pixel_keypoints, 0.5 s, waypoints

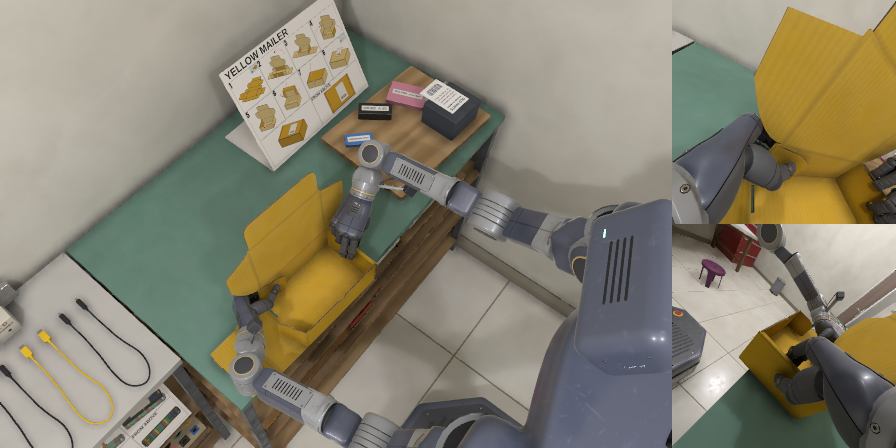R 39 61 1389, -10 68 73, -41 64 -65, 2, tips 21 47 120, 23 66 125, 6 61 123, -10 44 57, -22 42 51. L -155 140 1335, 55 -48 69, 81 50 -30, 4, tips 15 -30 123, 21 -48 125, 5 -49 124, -12 -52 120, -27 -54 109. Base. Camera 2039, 0 -53 -85

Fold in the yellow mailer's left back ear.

R522488504516534503513540507t500529481i498477492m499486494r500499500l500499500 L403644493439600495433594494t502478492i498518491m500507497r500501500l500500500 B500500500
